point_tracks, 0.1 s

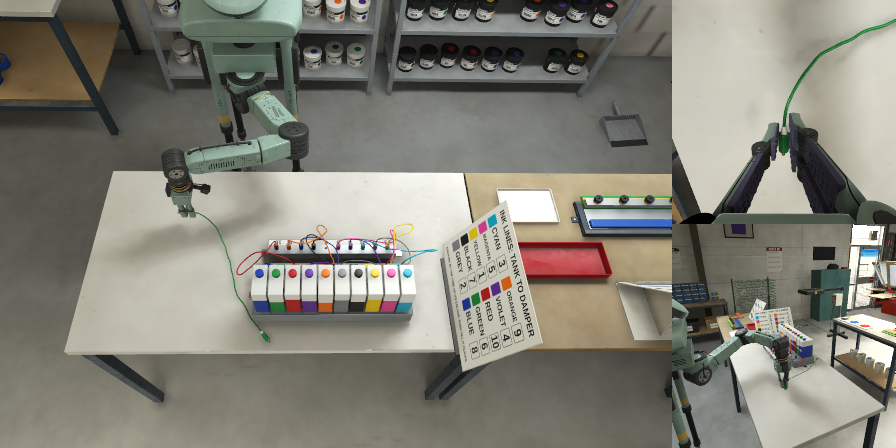R -484 -45 1590, -10 51 85, 4 86 -51, 12. Base. Camera 1434, 3 -51 -86
0: (181.3, 188.6, 1.488)
1: (188.2, 205.3, 1.598)
2: (187.1, 213.6, 1.582)
base: (0.000, 0.000, 0.000)

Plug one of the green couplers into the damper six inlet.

0: (189.3, 185.7, 1.485)
1: (197.3, 205.0, 1.592)
2: (196.5, 210.1, 1.581)
